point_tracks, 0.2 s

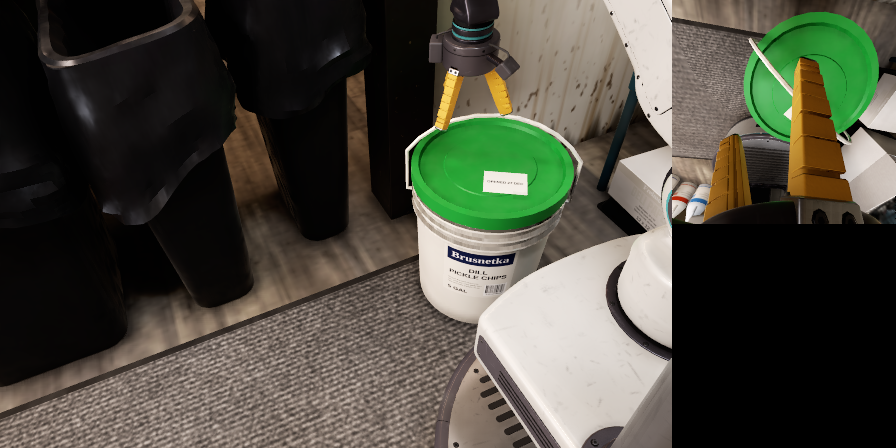R 229 -197 958, 10 69 71, 70 -56 45, 101. Camera 1082, -9 -69 -72
0: (469.6, 48.8, 0.872)
1: (443.5, 127.8, 0.930)
2: (483.6, 96.0, 0.985)

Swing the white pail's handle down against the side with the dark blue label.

0: (466.1, 47.2, 0.878)
1: (440.7, 126.0, 0.936)
2: (479.4, 93.9, 0.992)
